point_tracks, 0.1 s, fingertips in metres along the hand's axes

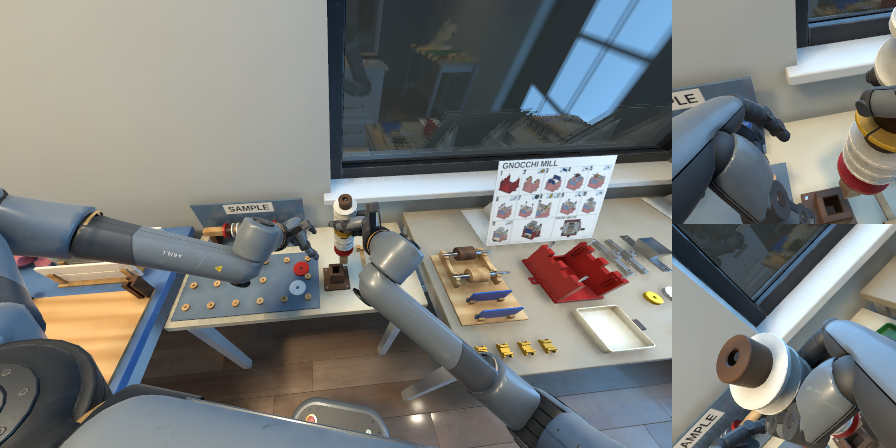R 9 -12 580, -81 -8 58, 57 -36 74, 6, tips 13 21 123, 23 43 121, 6 45 63, -14 42 57. L -68 54 640, 50 55 67, 23 67 -71, 49, tips 17 -1 123, 28 -91 125, 6 -44 75, -13 -40 67. Head 8 47. Camera 715, 0 -68 -73
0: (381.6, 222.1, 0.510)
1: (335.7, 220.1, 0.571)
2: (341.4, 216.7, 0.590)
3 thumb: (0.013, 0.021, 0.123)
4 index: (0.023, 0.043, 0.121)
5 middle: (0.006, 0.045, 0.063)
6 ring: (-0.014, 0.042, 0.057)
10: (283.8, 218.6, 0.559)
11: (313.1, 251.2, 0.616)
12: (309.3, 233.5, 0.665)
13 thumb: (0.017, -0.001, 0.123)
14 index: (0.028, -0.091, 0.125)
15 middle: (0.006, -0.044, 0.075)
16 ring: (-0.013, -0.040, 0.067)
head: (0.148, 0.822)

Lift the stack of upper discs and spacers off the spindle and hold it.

0: (374.0, 221.8, 0.512)
1: (329.7, 219.7, 0.575)
2: (334.2, 217.1, 0.589)
3 thumb: (0.018, 0.044, 0.118)
4 index: (0.021, 0.026, 0.111)
6 ring: (-0.013, 0.043, 0.057)
10: (283.9, 218.6, 0.559)
11: (313.2, 251.3, 0.615)
12: (309.4, 233.5, 0.665)
14 index: (0.027, -0.091, 0.125)
